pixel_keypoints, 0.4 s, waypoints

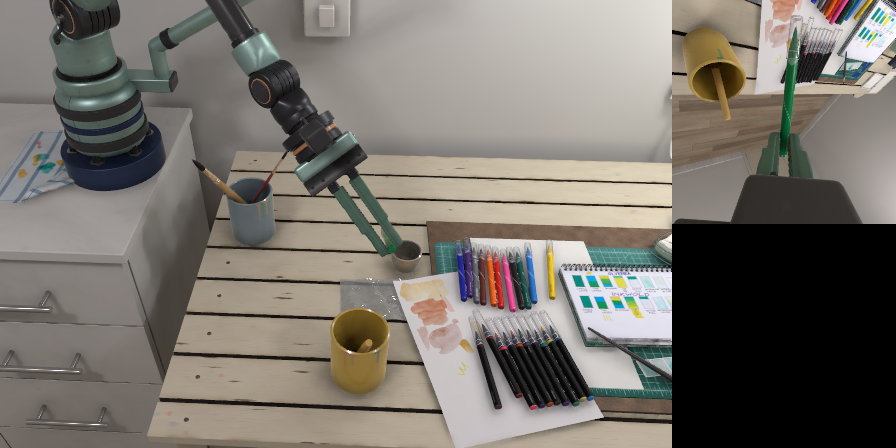R 63 22 710, 58 81 10, 81 -57 -10, 9. Camera 1462, 0 -75 -66

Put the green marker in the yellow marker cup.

R456450513517561449529544460
